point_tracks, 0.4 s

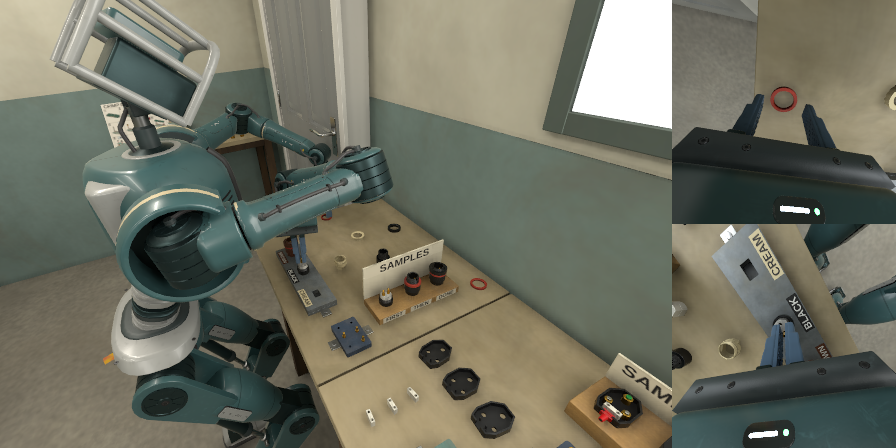R -95 92 877, 10 95 29, -99 11 -4, 6. L -37 -50 1160, 8 85 53, 38 46 -80, 54. Base. Camera 598, -8 -85 -53
0: (293.9, 214.5, 0.842)
1: (304.6, 256.4, 0.877)
2: (295.1, 257.5, 0.876)
10: (321.5, 178.3, 1.097)
11: (328.6, 213.6, 1.131)
12: (321.2, 204.7, 1.190)
base: (0.000, 0.000, 0.000)

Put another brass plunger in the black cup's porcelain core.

0: (293.9, 213.7, 0.840)
1: (306.8, 255.4, 0.875)
2: (293.0, 257.1, 0.874)
